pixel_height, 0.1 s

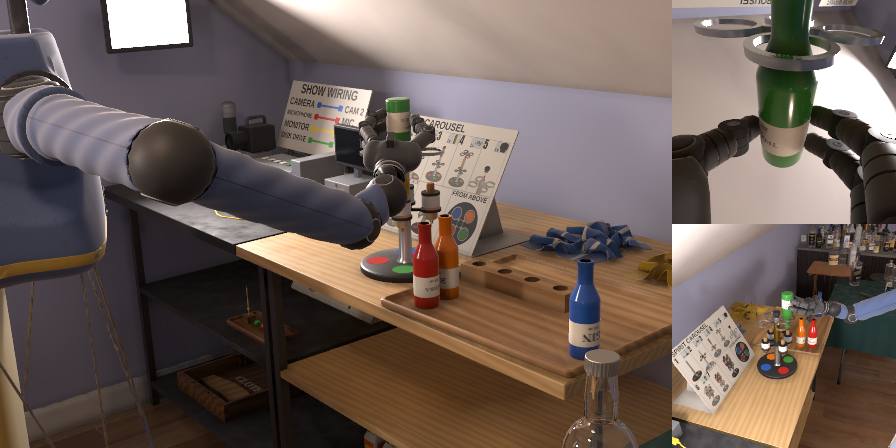R 107 329 1885, 15 -34 93, -99 -1 16, 42, tips 0 -33 176, 15 32 178, -15 31 178. Base. Camera 663, -2 27 96, 100 6 0

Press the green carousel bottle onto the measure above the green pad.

R397126324501500500485t500510497i500491498m500492498
